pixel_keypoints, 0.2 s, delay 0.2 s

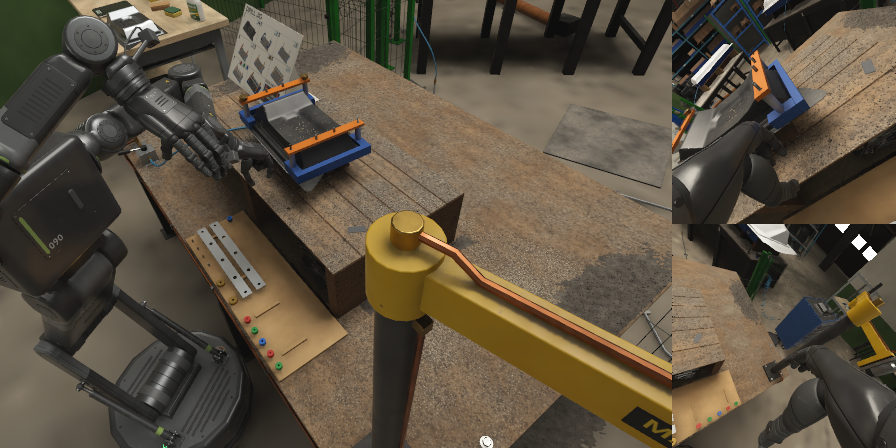R -246 -112 747, 5 69 72, 94 21 -26, 96, tips 15 -12 123, 21 106 124, 4 106 125, -13 107 122, -28 104 102. L -219 -133 1237, 6 69 73, -81 45 -36, 23, tips 15 -20 125, 15 -73 126, 6 -43 74, -10 -40 66, -22 -39 60. Base. Camera 1090, -5 -69 -73

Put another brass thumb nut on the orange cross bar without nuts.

R337311500331395500388412500 L413437494412489496429481493t500500500i500500500m500500500r500500500l500500500 B500500500
